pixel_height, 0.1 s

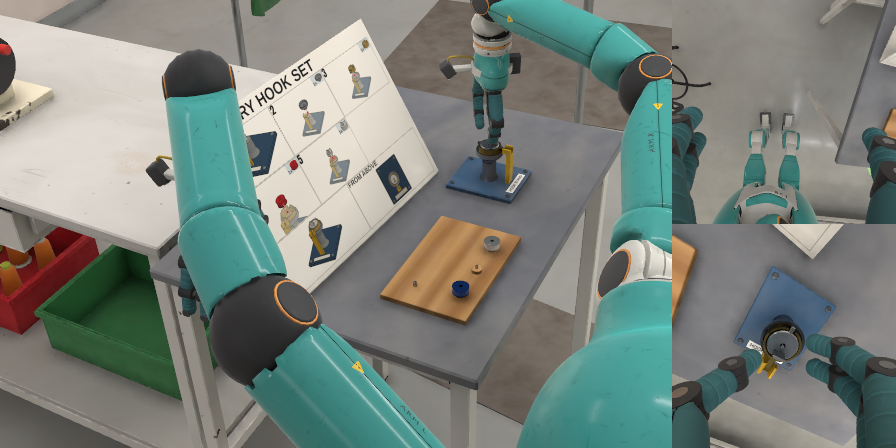R 199 846 1388, 0 100 1, -7 -1 100, 36, tips 0 -27 145, 12 26 147, -12 26 147. L -170 687 859, 0 100 0, 42 0 91, 126, tips 0 75 145, 12 -74 147, -12 -74 147. Base. Camera 955, -4 59 80, 100 7 0

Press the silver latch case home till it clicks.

R489118120500500500500t500501500i500500500m500500500 L230264268 B500500500
